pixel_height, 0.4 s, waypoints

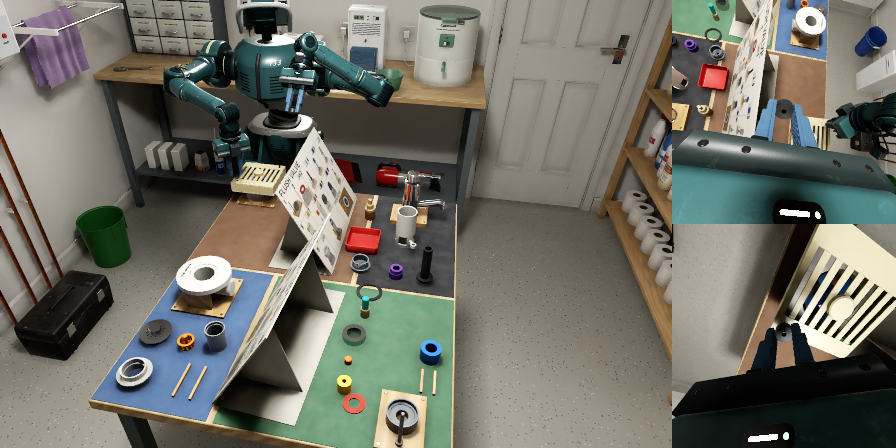R -342 829 1461, 0 100 1, 89 -1 45, 21. L -134 600 1442, -19 75 -63, -96 0 28, 21. Base. Camera 957, 0 58 81, 100 0 0

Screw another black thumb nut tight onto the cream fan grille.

R235173119499500501479 L292108357500500500479 B500500500
